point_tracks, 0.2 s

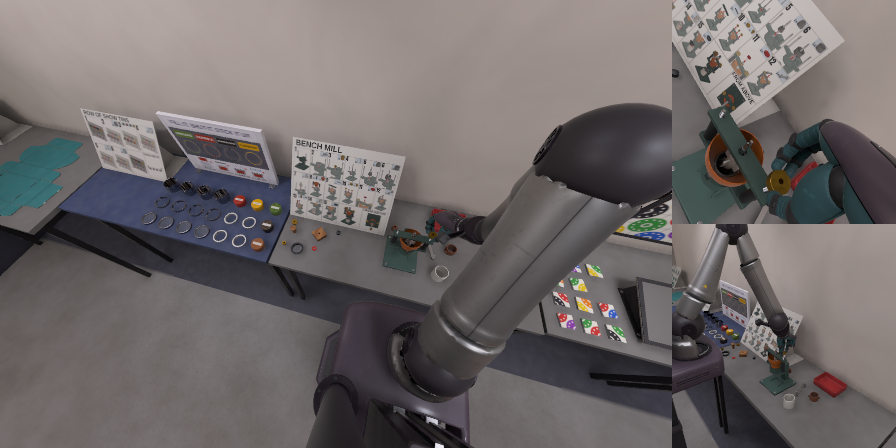R 335 36 770, -1 52 85, -23 -83 51, 20, tips 15 29 124, 24 63 125, 7 65 125, -10 43 56, -22 42 51. Base. Camera 1716, 0 -52 -85
0: (447.8, 214.2, 0.667)
1: (435.0, 238.6, 0.760)
2: (429.8, 228.6, 0.780)
3: (0.015, 0.029, 0.124)
4: (0.024, 0.063, 0.125)
5: (0.007, 0.065, 0.125)
6: (-0.010, 0.043, 0.056)
7: (-0.022, 0.042, 0.051)
base: (0.000, 0.000, 0.000)

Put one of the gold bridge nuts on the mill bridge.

0: (447.8, 215.2, 0.672)
1: (434.4, 237.4, 0.768)
2: (431.1, 231.2, 0.781)
3: (0.016, 0.036, 0.122)
4: (0.023, 0.060, 0.124)
5: (0.006, 0.060, 0.123)
6: (-0.011, 0.042, 0.056)
